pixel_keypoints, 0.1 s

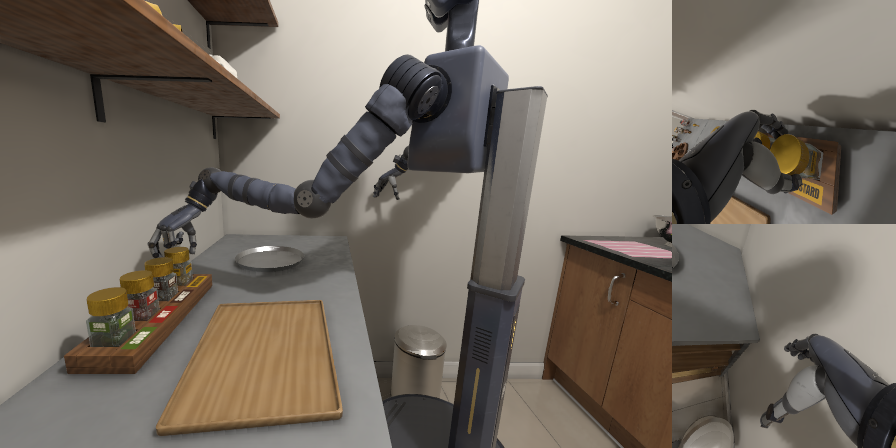R 232 -129 1393, -3 98 22, -78 -16 61, 96, tips 15 -12 123, 21 106 124, 4 106 125, -13 107 122, -28 104 102. L -441 78 829, -3 97 23, 76 -12 64, 65, tips 15 -6 124, 24 -86 125, 6 -86 125, -10 -41 65, -22 -39 58. Base. Camera 395, 2 -98 -22

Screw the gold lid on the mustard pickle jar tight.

R550418500 L336477501358535511323547489t500501500i500500500m500500500r500501501l500500501 B500500500
